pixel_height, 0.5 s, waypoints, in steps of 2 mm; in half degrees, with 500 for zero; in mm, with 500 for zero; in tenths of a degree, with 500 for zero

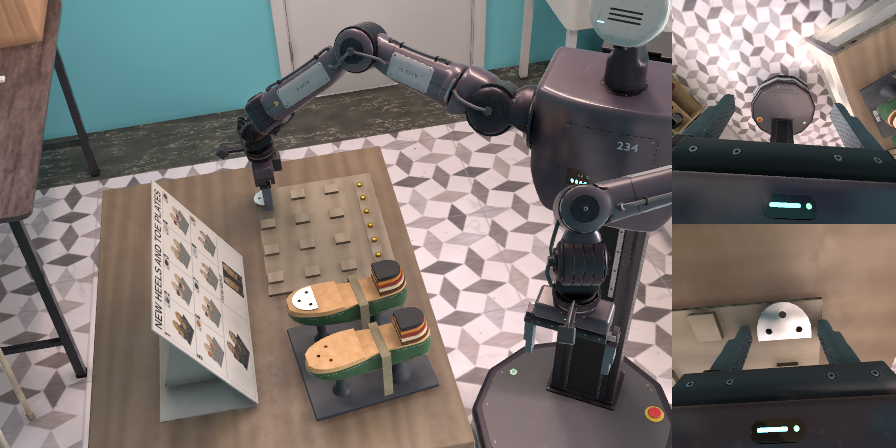R -280 1393 1650, 0 100 0, -16 0 99, 75. L 276 1133 905, 0 100 0, -90 0 43, 110. Base. Camera 2241, -5 67 74, 100 8 0

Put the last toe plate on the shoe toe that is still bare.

R267193424500500500475 L567353554500500500500 B500500500
